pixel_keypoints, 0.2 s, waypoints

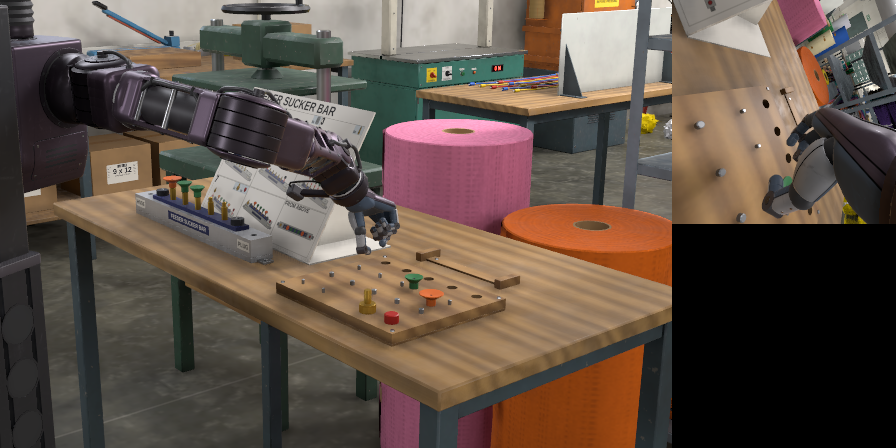R 66 46 1601, 24 96 12, 52 -23 82, 24, tips 13 14 91, 13 65 92, 5 36 63, -8 34 56, -18 33 50. Base. Camera 550, 0 -96 -27

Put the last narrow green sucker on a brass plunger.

R550451490560564489575552492t500500501i500500500m500500500r500499499l500500500 B500500500
